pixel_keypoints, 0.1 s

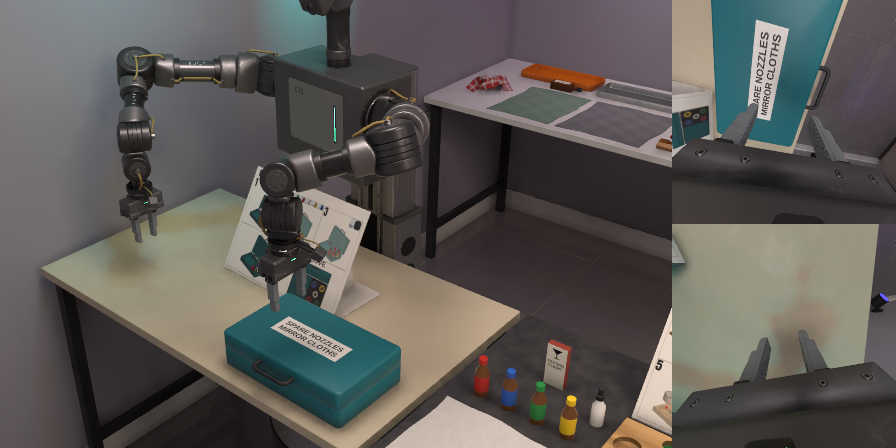R -521 29 2316, 2 88 47, -66 36 -66, 40. L -104 160 1837, 3 88 48, -66 38 -65, 70. Base. Camera 1230, -2 -88 -47

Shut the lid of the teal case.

R305456500 L453525505442609505471583505 B500500500
